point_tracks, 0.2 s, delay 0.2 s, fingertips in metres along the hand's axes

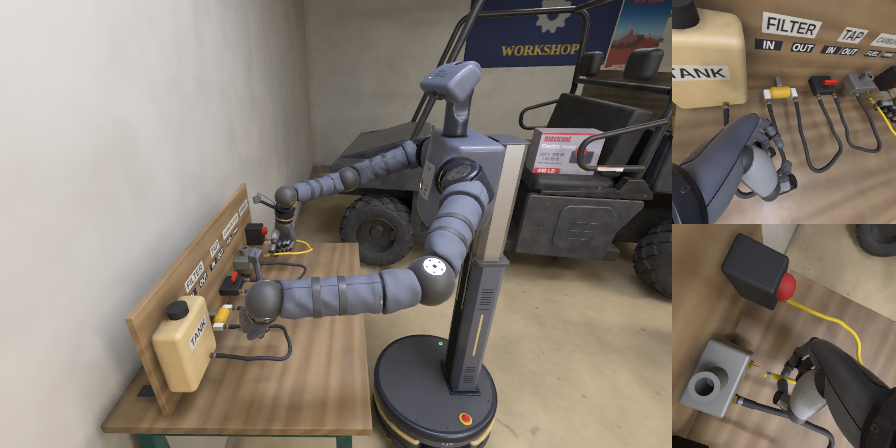R -218 117 1121, -26 94 -21, 10 24 96, 0, tips 19 37 107, 19 53 108, 7 45 61, -10 44 55, -23 42 50. L -154 217 791, 36 27 89, 89 -38 -25, 11, tips 18 -28 107, 17 -65 108, 7 -43 74, -10 -40 66, -22 -39 59. Base. Camera 655, -2 -90 -44
0: (282.1, 224.0, 1.146)
1: (271.2, 256.4, 1.111)
2: (272.8, 257.2, 1.130)
3 thumb: (0.019, 0.037, 0.107)
4 index: (0.019, 0.053, 0.108)
5 middle: (0.007, 0.045, 0.061)
6 ring: (-0.010, 0.044, 0.055)
7 little: (-0.023, 0.042, 0.050)
10: (241.2, 310.7, 0.684)
11: (277.0, 310.0, 0.787)
12: (266.3, 313.9, 0.795)
13 thumb: (0.018, -0.028, 0.107)
14 index: (0.017, -0.065, 0.108)
15 middle: (0.007, -0.043, 0.074)
16 ring: (-0.010, -0.040, 0.066)
17 little: (-0.022, -0.039, 0.059)
base: (0.000, 0.000, 0.000)

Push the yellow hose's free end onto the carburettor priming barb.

0: (283.4, 224.7, 1.145)
1: (270.2, 256.5, 1.113)
2: (272.1, 257.3, 1.132)
3 thumb: (0.019, 0.050, 0.098)
4 index: (0.022, 0.040, 0.100)
5 middle: (0.007, 0.045, 0.062)
6 ring: (-0.010, 0.043, 0.055)
7 little: (-0.022, 0.042, 0.050)
10: (241.2, 310.5, 0.684)
11: (277.0, 309.9, 0.787)
12: (266.3, 313.8, 0.795)
17 little: (-0.021, -0.039, 0.059)
